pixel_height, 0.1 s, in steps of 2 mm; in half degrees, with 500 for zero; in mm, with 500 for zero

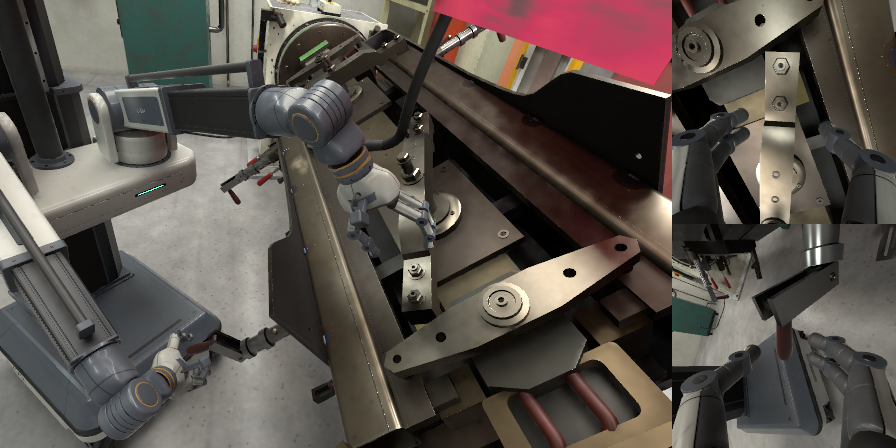R -200 741 485, 10 58 81, 50 67 -55, 52, tips 0 -35 146, 12 34 147, -12 34 147. L 159 349 460, 63 77 -2, -74 62 26, 78, tips 0 48 146, 12 -47 146, -12 -47 146. Camera 1273, 9 58 81, 99 -16 0

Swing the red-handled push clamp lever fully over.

R196350257499499500493t500503499i500497500m500497500 L398243462500500500501t500500500i500500500m500500500
